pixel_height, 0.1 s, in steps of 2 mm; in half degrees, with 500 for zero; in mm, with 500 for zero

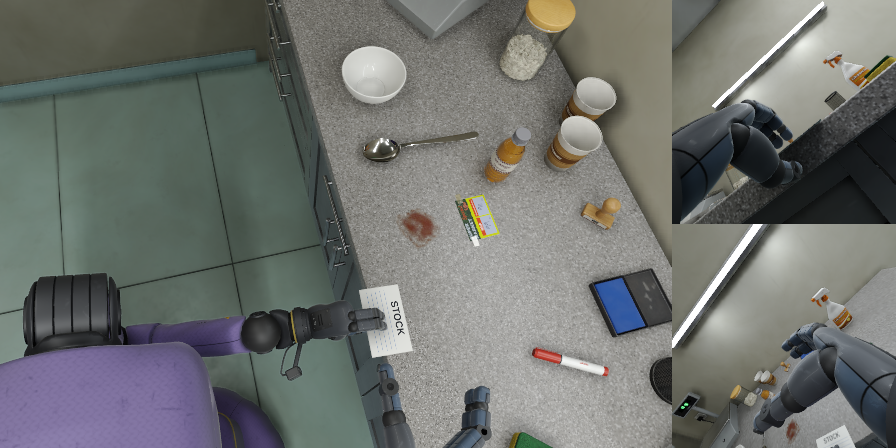R 138 540 54, 21 10 97, 96 16 -22, 83, tips 17 -11 104, 26 92 107, 7 92 107. L 134 928 204, 84 53 15, -52 85 -9, 30, tips 17 -17 105, 26 -63 107, 7 -63 107. Camera 1837, 7 91 40, 100 -7 0

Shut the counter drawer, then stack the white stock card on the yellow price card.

R430387649500500500500 L370324455500500500494t500495500i500505500m500505500
